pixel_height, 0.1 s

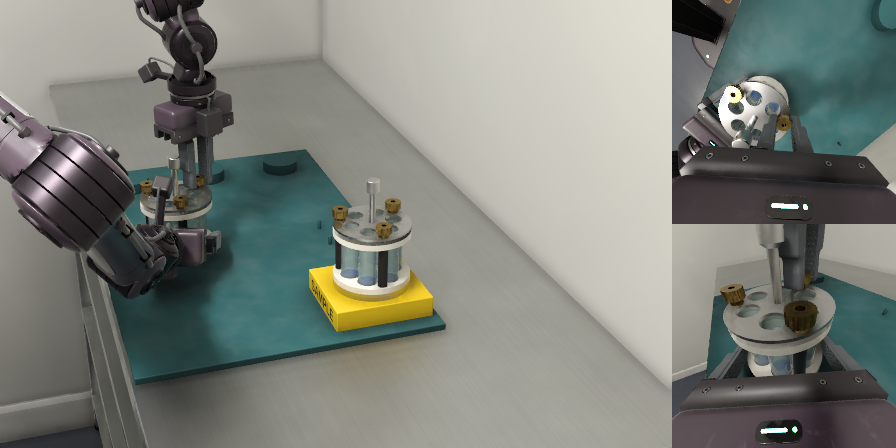R -233 714 1404, 5 35 94, 100 0 -6, 103. L -204 633 1440, 0 100 0, 68 0 73, 20. Base. Camera 748, 0 44 90, 100 0 0

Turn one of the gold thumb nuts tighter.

R177237034500500500492 L197176115500555500480 B500500500
